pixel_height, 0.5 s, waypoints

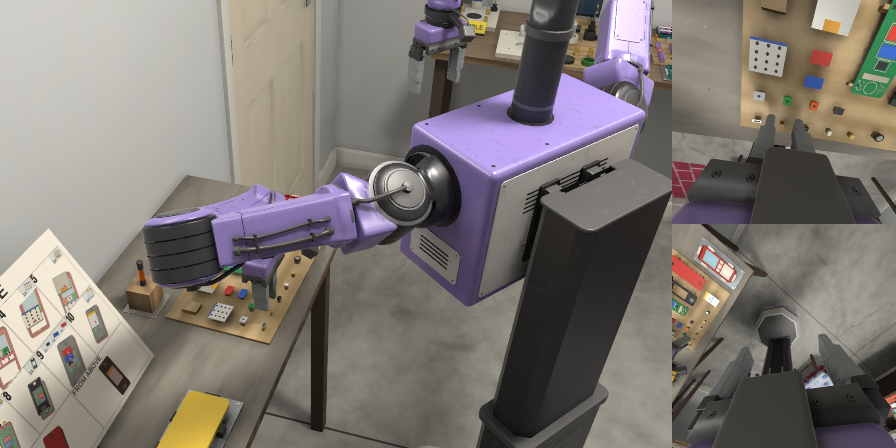R 214 605 1278, 0 100 0, 82 0 57, 94. L -113 914 961, 0 100 0, 29 0 96, 26. Base. Camera 962, 2 61 80, 100 -3 0

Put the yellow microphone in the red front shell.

R433080357 L265304028500501500492 B500500500
